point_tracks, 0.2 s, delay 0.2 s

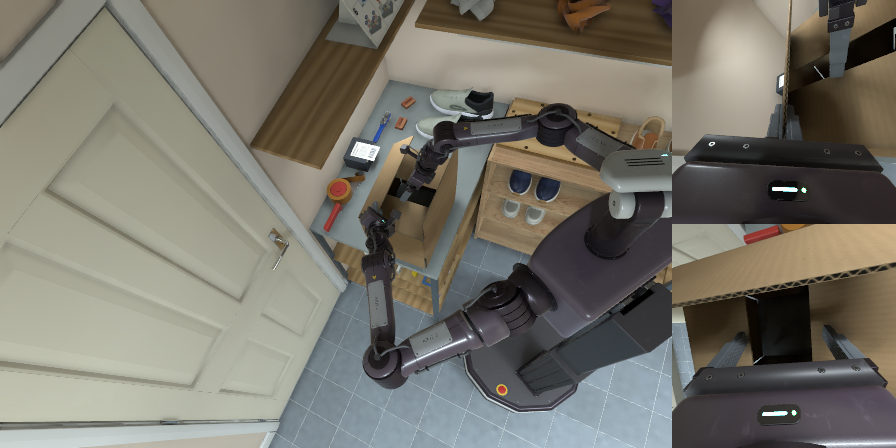R 263 -132 1448, -20 42 88, 48 -74 46, 110. L 135 -60 1375, 3 -61 79, 78 52 36, 3. Base. Camera 2394, -23 -41 -88
0: (422.8, 167.2, 1.342)
1: (402.0, 198.8, 1.418)
2: (416.6, 172.9, 1.478)
10: (376.9, 227.2, 1.280)
11: (377.7, 207.0, 1.379)
12: (372.7, 203.3, 1.371)
base: (0.000, 0.000, 0.000)

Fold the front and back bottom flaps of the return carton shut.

0: (425.8, 163.1, 1.312)
1: (404.3, 195.5, 1.388)
2: (419.1, 169.3, 1.448)
10: (379.4, 229.7, 1.286)
11: (378.5, 208.0, 1.383)
12: (374.4, 204.8, 1.374)
